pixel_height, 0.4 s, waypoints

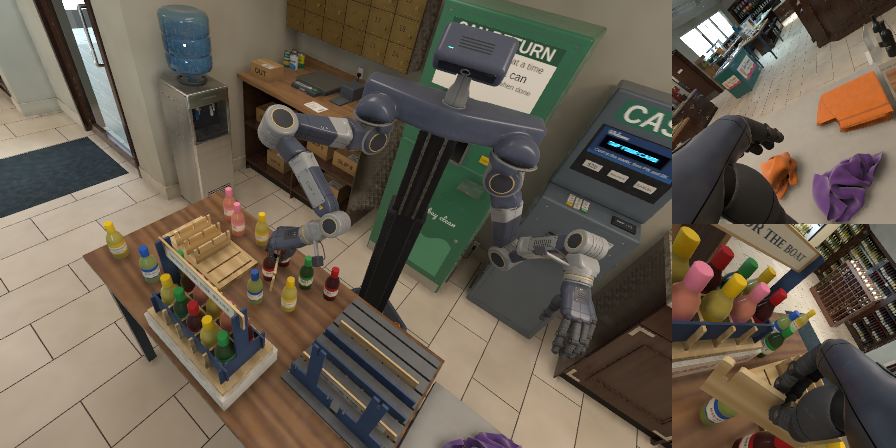R -58 764 647, -16 97 17, -99 -17 1, 0, tips 15 39 125, 23 55 126, 6 55 125, -10 43 56, -22 42 51. L 650 666 411, -7 97 -23, 29 24 93, 96, tips 15 12 123, 21 -106 124, 4 -106 125, -13 -107 122, -28 -104 102. Base. Camera 1013, 11 67 73, 99 -15 0

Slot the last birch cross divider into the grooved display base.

R254239249501518506499t501515495i499493498m500493497r500499500l500500500 L550331347500500500500 B500500500
